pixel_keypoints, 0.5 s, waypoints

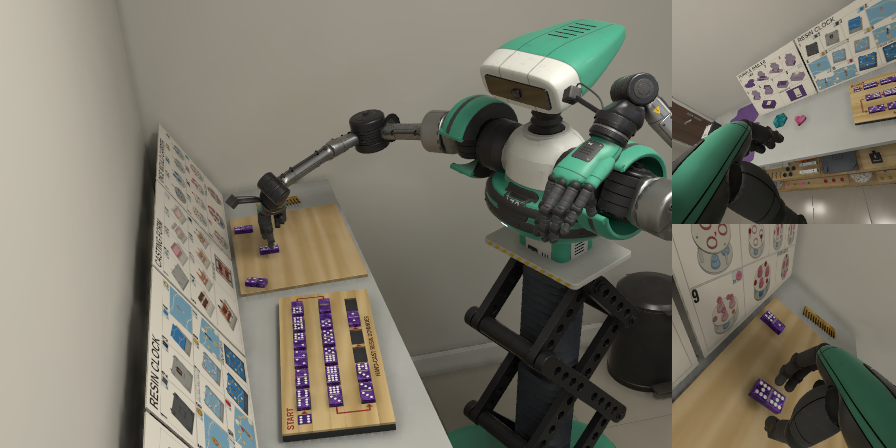R -176 39 1977, 7 87 49, -24 -46 85, 36, tips 15 21 125, 24 72 126, 7 73 126, -10 40 66, -21 39 60. L 368 -6 1196, 4 89 45, 83 -28 48, 96, tips 15 12 123, 21 -106 124, 4 -106 125, -13 -107 122, -28 -104 102. Base. Camera 992, -7 -88 -46

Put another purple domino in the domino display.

R427462509433531507430514510t500500500m500500500r500500500l501500499 L736388500 B500500500
